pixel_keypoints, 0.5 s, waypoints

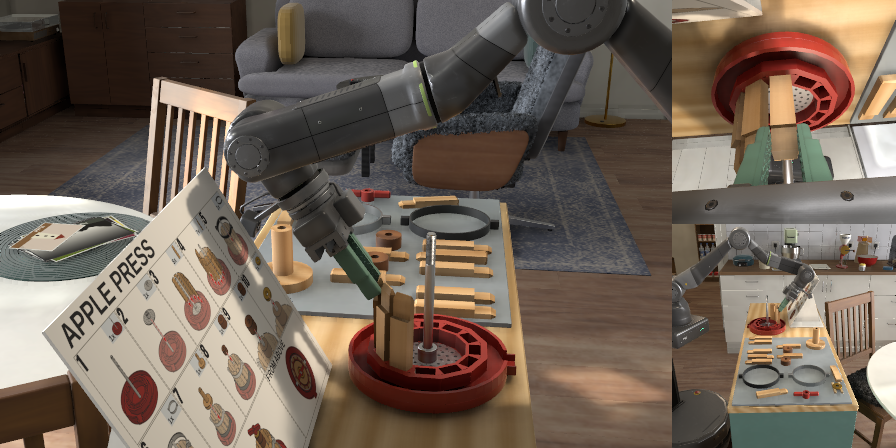R 44 72 1033, 58 79 21, 15 -36 92, 23. Base. Camera 561, -1 -93 -36

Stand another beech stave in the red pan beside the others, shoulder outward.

R478473500531601496536574505 B500500500
